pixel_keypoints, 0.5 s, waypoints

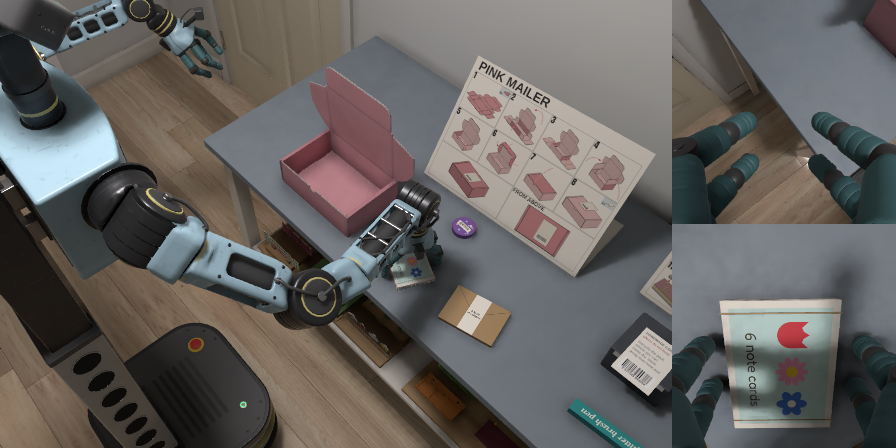R 157 76 1393, 2 53 85, 97 -22 11, 101, tips 19 -59 131, 19 58 131, -19 58 131, -19 -59 131. L -302 -396 1585, 62 43 66, 9 80 -60, 39, tips 19 28 131, 19 -28 131, -19 -28 131, -19 28 131. Base. Camera 1981, -4 -60 -80

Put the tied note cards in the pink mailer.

R576508500553558501590545498t500521500i500473500m500474500r500526500 L338212500376271499377244501t500500500i500500500m500500500r500500500 B500500500
